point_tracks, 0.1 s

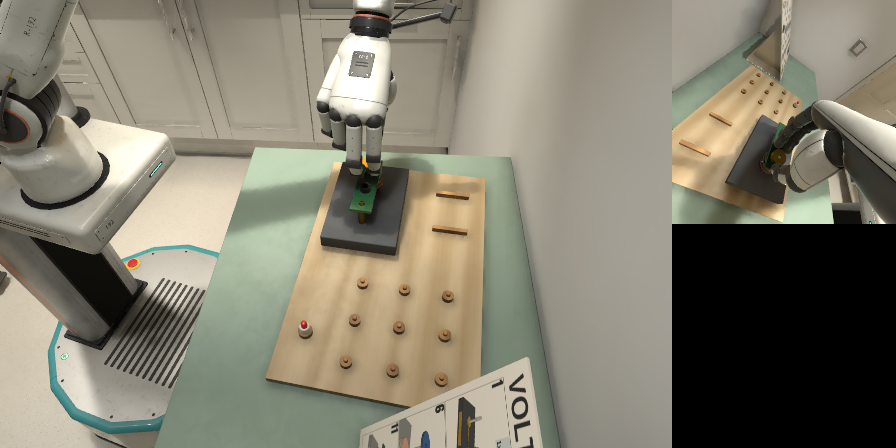R 60 -118 818, 5 64 76, -29 74 -60, 30, tips 20 41 176, 34 92 179, 9 92 178, -14 57 90, -31 57 81. Camera 670, -5 -64 -77
0: (370.0, 96.2, 0.726)
1: (373.3, 145.7, 0.833)
2: (366.2, 164.6, 0.803)
3: (0.020, 0.041, 0.176)
4: (0.034, 0.092, 0.179)
5: (0.009, 0.092, 0.178)
6: (-0.014, 0.057, 0.090)
7: (-0.031, 0.057, 0.081)

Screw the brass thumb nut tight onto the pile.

0: (368.9, 96.0, 0.727)
1: (367.0, 145.6, 0.834)
2: (371.7, 164.8, 0.802)
3: (0.021, 0.041, 0.176)
4: (0.033, 0.093, 0.179)
5: (0.009, 0.093, 0.178)
6: (-0.014, 0.057, 0.092)
7: (-0.031, 0.056, 0.083)
